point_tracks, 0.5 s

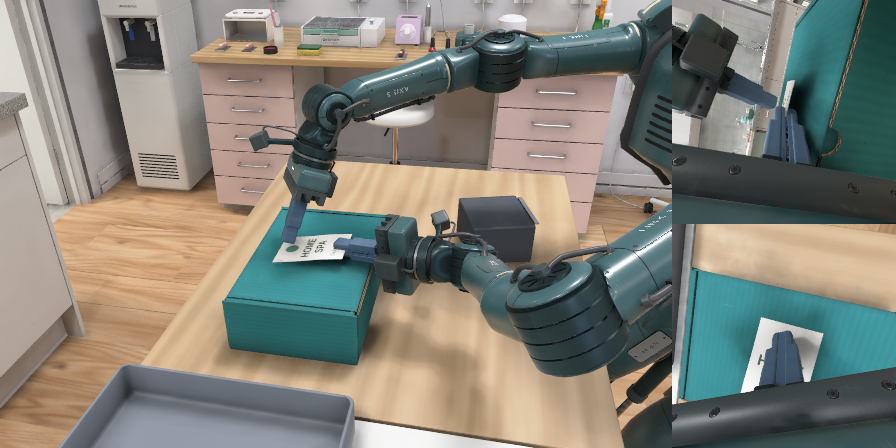R -74 17 961, -29 91 29, -22 -36 90, 0. L 11 36 944, -86 -11 50, 16 87 46, 0. Base. Camera 1411, -3 -87 -50
0: (309.7, 162.5, 0.926)
1: (289.4, 235.9, 0.952)
2: (287.5, 231.1, 0.970)
10: (413.4, 256.5, 0.884)
11: (343.2, 251.6, 0.948)
12: (341.3, 240.5, 0.939)
base: (0.000, 0.000, 0.000)

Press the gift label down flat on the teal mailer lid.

0: (309.6, 170.1, 0.933)
1: (289.5, 242.8, 0.959)
2: (287.6, 237.9, 0.977)
10: (413.2, 257.3, 0.884)
11: (343.0, 252.3, 0.948)
12: (341.1, 241.3, 0.939)
